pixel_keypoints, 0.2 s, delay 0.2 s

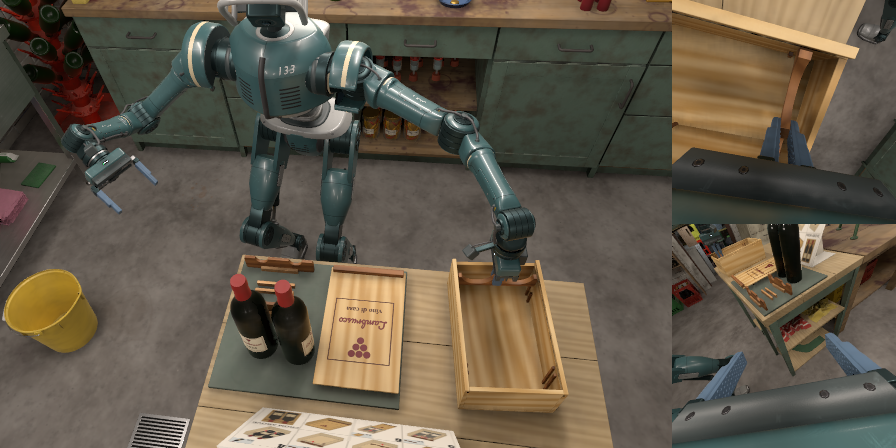R -525 -77 1350, 72 70 4, -60 65 -46, 110. L 380 126 1214, 6 60 79, 6 -80 60, 11. Base. Camera 1158, -5 -61 -79

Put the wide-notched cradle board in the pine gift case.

R267407500 L665549528655585522655596528 B500500500
